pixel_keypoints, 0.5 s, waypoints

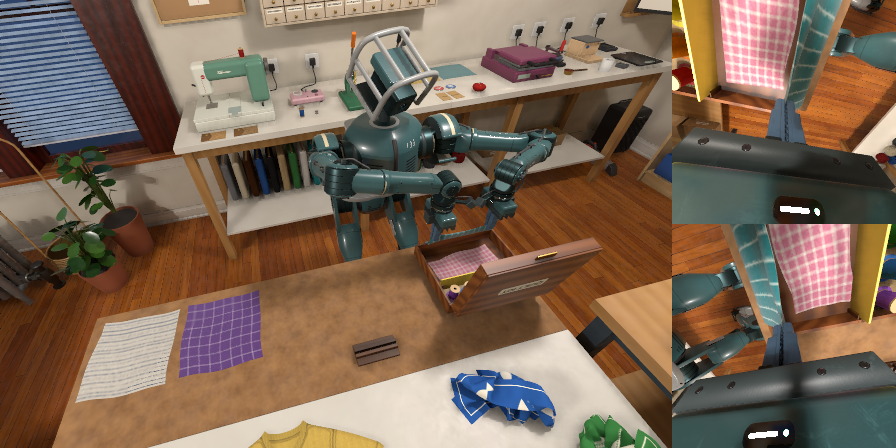R 320 38 1015, 6 72 69, 24 67 -71, 2. L 507 1 1038, 8 72 69, -24 -66 71, 2. Base. Camera 864, -6 -72 -69

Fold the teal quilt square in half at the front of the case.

R607497504598531507602542500 L664478504652517500654520507
